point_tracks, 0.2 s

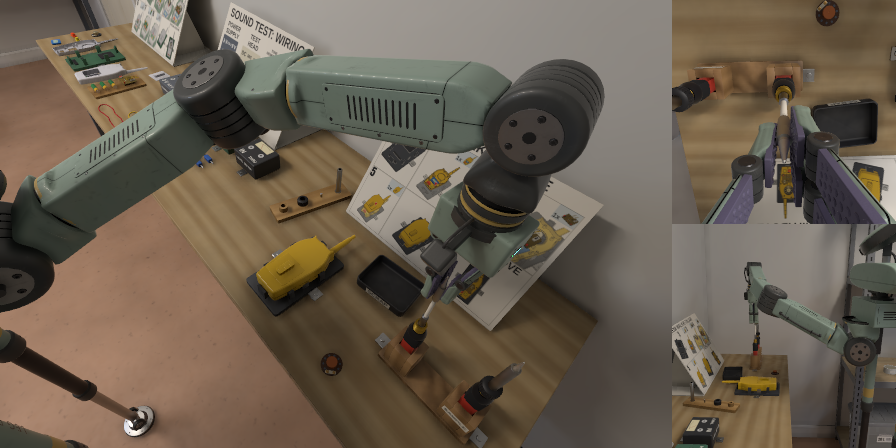R 141 81 441, -6 66 75, -64 -60 48, 9. Base. Camera 1407, 6 -66 -75
0: (478.4, 225.2, 0.351)
1: (452.3, 293.3, 0.434)
2: (434.6, 277.9, 0.448)
base: (0.000, 0.000, 0.000)

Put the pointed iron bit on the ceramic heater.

0: (474.4, 231.9, 0.359)
1: (446.8, 295.1, 0.444)
2: (434.9, 284.6, 0.454)
